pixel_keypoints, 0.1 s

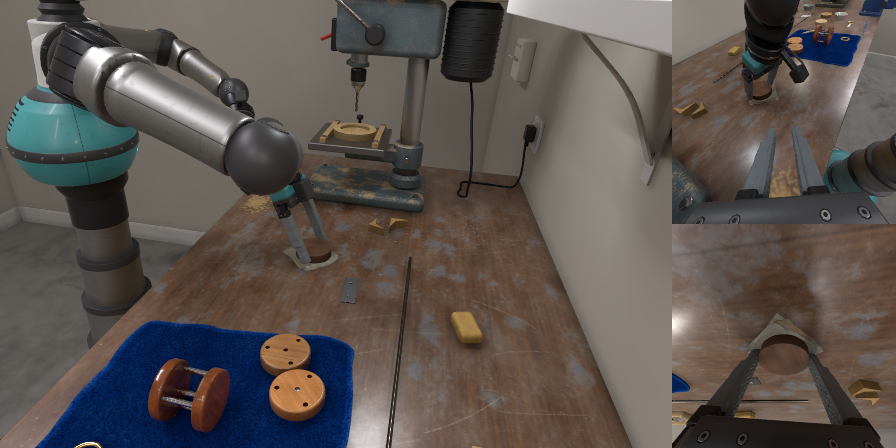R -44 46 878, 35 89 28, 39 -41 82, 69. L -178 -104 977, 27 89 -36, -92 13 -37, 22. Camera 466, 4 -89 -46

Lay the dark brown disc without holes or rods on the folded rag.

R454450500466552495487517505 L407360500
